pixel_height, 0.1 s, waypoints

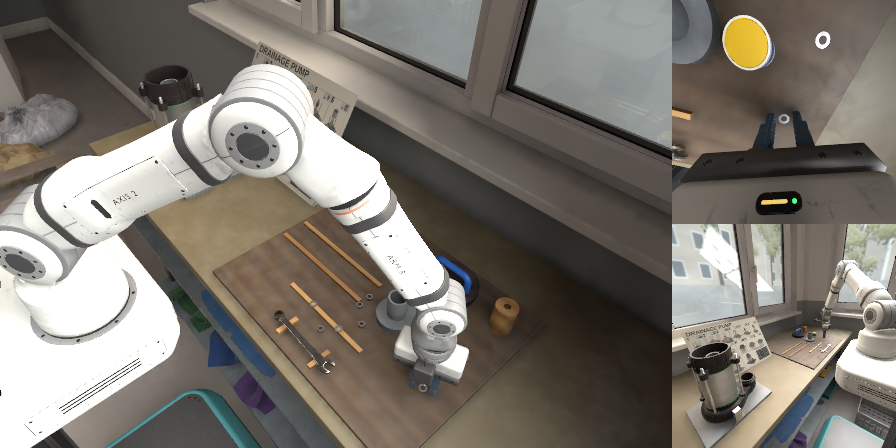R 150 786 425, 1 100 0, 90 -1 -44, 24. Base. Camera 809, 0 68 73, 100 1 0

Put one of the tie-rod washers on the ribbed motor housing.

R423384020500502500500 B500500500
